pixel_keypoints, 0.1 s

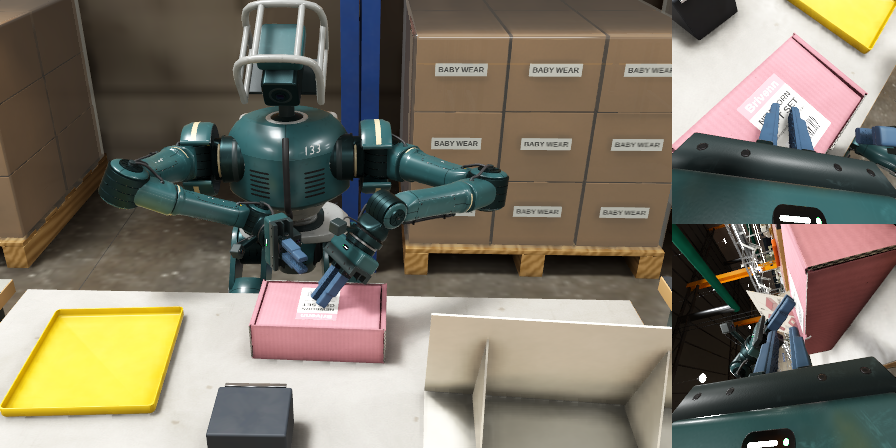R -71 78 1437, 51 42 -75, -2 87 48, 16. L -29 140 1352, -59 80 7, -44 -39 81, 14. Base. Camera 827, -1 -89 -45

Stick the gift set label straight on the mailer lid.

R437517500 L521520506481590504487600508
